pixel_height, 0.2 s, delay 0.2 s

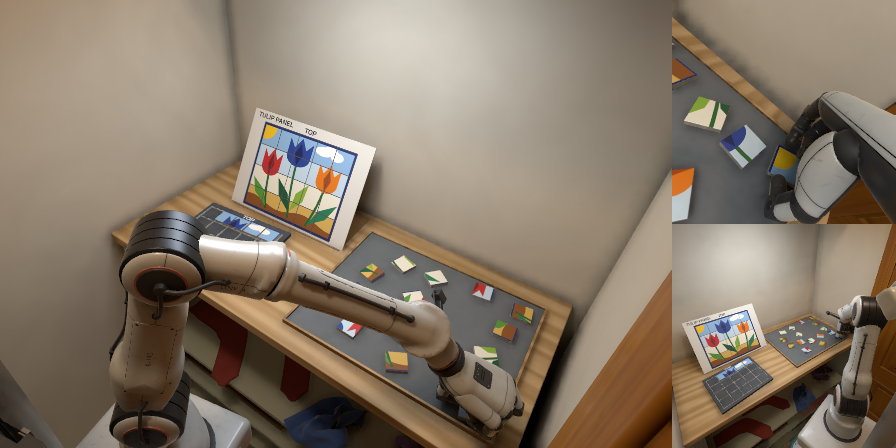R 307 846 477, 5 99 12, 94 0 -35, 30, tips 23 31 157, 23 102 159, 9 62 105, -14 57 94, -30 55 85. Base. Camera 858, 2 62 78, 100 -4 0

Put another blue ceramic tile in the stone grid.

R472407013500500500493t501505498i501496498m500500500r500500500l500500500
